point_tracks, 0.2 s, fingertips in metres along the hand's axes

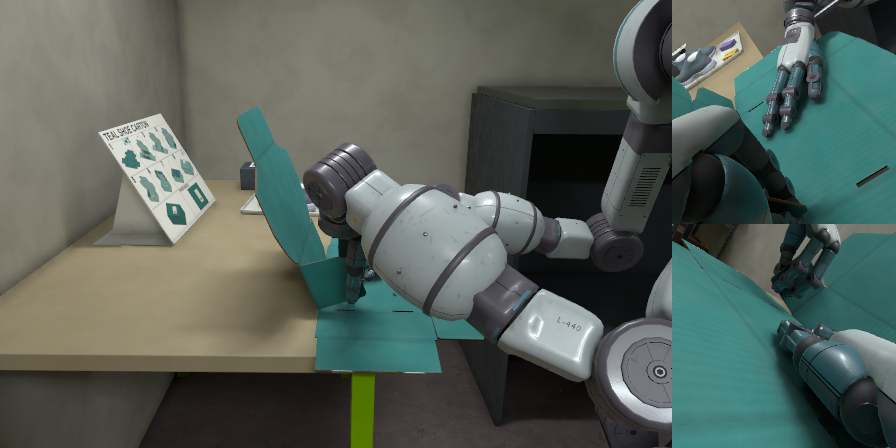R 121 150 1221, -28 96 0, -63 -19 -76, 35, tips 72 128 92, 38 177 119, 6 190 126. L 28 115 970, -2 95 30, -3 30 -95, 0, tips 22 -49 152, 30 -64 154, 7 -68 154. Base. Camera 1217, 1 -96 -29
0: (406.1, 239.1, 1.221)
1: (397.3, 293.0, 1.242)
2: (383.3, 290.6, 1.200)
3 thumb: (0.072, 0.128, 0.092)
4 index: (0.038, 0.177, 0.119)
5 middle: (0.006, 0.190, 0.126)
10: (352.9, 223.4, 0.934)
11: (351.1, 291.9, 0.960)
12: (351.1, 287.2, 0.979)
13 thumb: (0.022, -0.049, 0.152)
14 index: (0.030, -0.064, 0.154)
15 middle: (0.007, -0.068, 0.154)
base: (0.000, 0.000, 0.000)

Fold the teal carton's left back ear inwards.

0: (404.6, 242.4, 1.221)
1: (396.4, 295.8, 1.240)
2: (385.9, 295.2, 1.210)
3 thumb: (0.073, 0.128, 0.092)
4 index: (0.038, 0.173, 0.124)
5 middle: (0.004, 0.175, 0.140)
10: (352.7, 223.4, 0.934)
11: (351.0, 291.9, 0.960)
12: (351.0, 287.2, 0.979)
13 thumb: (0.027, -0.082, 0.136)
14 index: (0.029, -0.043, 0.142)
15 middle: (0.007, -0.054, 0.147)
